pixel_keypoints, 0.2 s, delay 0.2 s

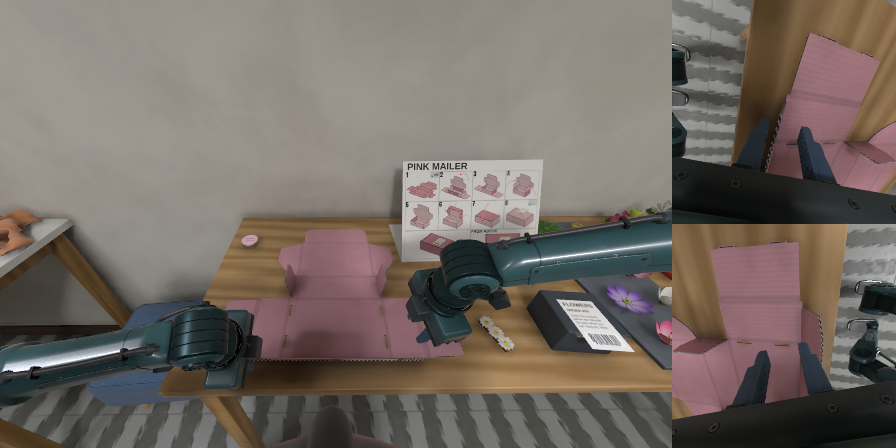R 159 196 485, -6 66 75, 19 74 -64, 34. L -170 254 491, -1 54 84, -3 -84 54, 34. Base. Camera 559, 0 -80 -60

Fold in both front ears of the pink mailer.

R612655454584655478592702484 L392682517416672513412717514
